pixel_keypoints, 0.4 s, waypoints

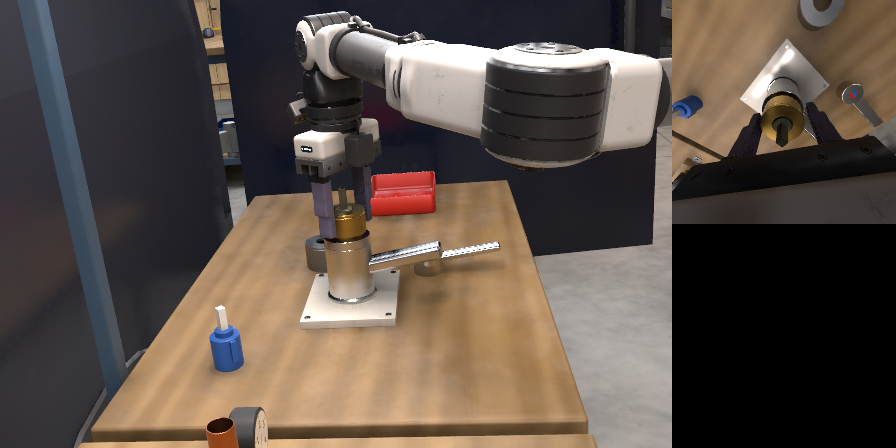R 13 -6 978, 10 94 32, 65 -31 69, 61. Base. Camera 431, -10 -94 -33

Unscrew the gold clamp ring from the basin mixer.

R498355500493501512525483489 B500500500
